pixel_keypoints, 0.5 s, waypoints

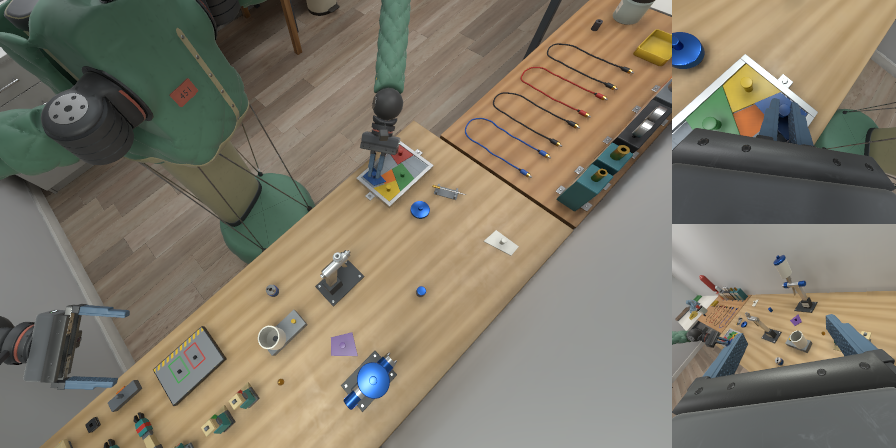R -403 225 574, 98 13 18, -11 99 -11, 110. L 122 -160 1004, -14 90 41, -94 -25 24, 14. Base. Camera 911, -12 -39 -91

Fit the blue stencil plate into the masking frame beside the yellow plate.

R204677500286628500272738500 L544367505534424503540425506 B500500500
